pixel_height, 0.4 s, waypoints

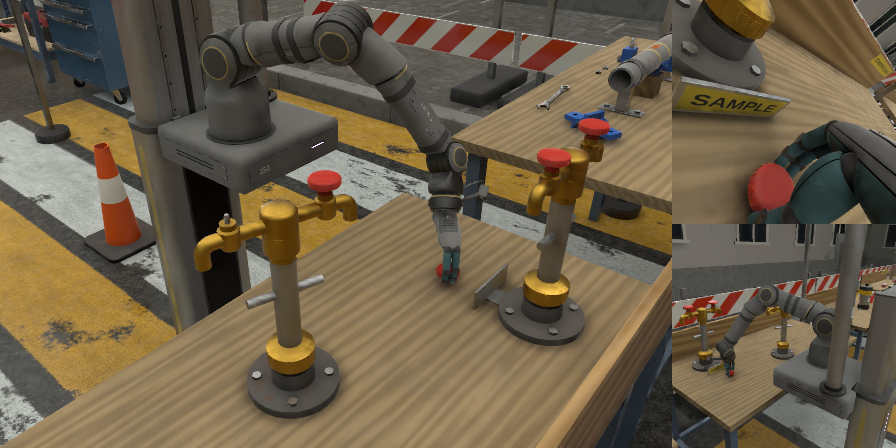R 202 704 952, 0 100 0, -10 0 -99, 42, tips 13 9 105, 18 64 105, 4 64 105. Base. Camera 727, -1 53 85, 100 3 0

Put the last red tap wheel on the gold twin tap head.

R446260046500500500483t500511499i500493499m500497499
